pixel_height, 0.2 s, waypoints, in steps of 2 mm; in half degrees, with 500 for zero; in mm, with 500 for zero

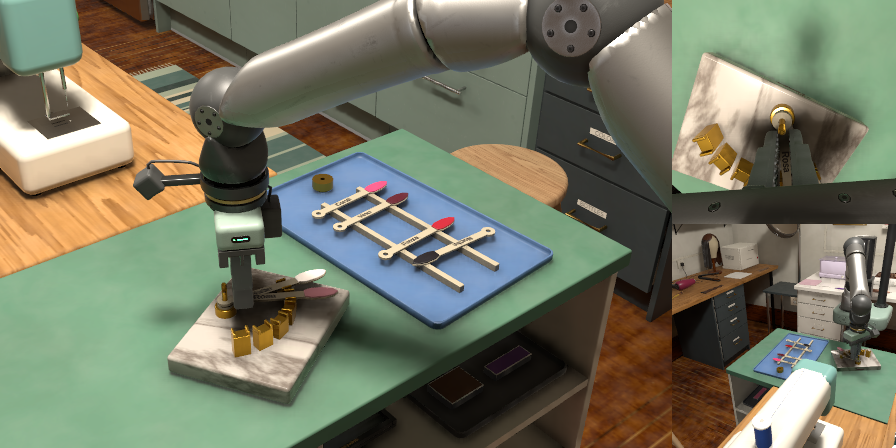R -99 601 797, 1 100 0, -16 0 99, 10. Camera 1451, 0 54 84, 100 -1 0

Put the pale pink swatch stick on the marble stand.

R241291425500501501510
